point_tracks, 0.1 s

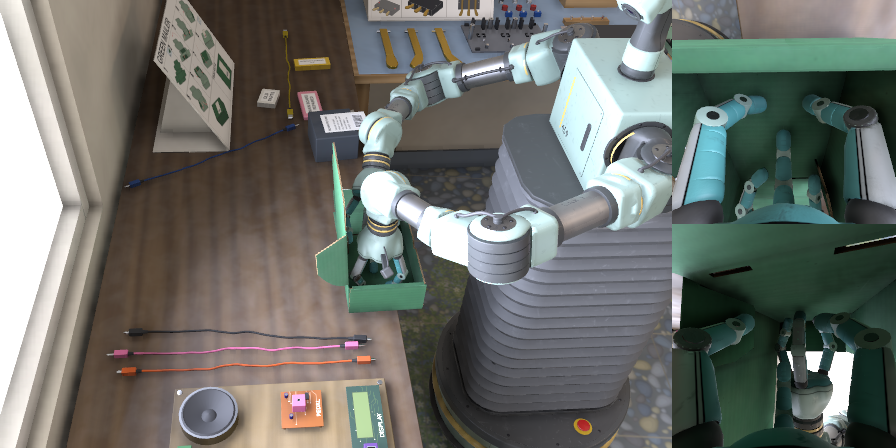R 65 29 1482, -14 97 -18, 81 1 -58, 71, tips 0 -43 147, 38 22 147, -38 22 147. L 83 113 1442, -4 72 69, -81 37 -44, 44, tips 0 31 148, 26 -15 147, -26 -15 147. Base. Camera 1892, 3 -72 -69
0: (372.6, 182.7, 1.503)
1: (347.7, 236.3, 1.508)
2: (383.6, 237.2, 1.455)
3: (0.000, -0.043, 0.147)
4: (0.038, 0.022, 0.147)
5: (-0.038, 0.022, 0.147)
10: (379.7, 236.5, 1.360)
11: (362.3, 283.9, 1.428)
12: (386.8, 271.2, 1.457)
13: (0.000, 0.031, 0.148)
14: (0.026, -0.015, 0.147)
15: (-0.026, -0.015, 0.147)
base: (0.000, 0.000, 0.000)

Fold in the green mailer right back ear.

0: (372.2, 183.9, 1.501)
1: (346.3, 237.2, 1.507)
2: (382.1, 238.7, 1.452)
10: (379.5, 241.9, 1.366)
11: (359.9, 290.6, 1.431)
12: (389.8, 274.7, 1.466)
13: (0.000, 0.039, 0.150)
14: (0.032, -0.019, 0.150)
15: (-0.033, -0.019, 0.150)
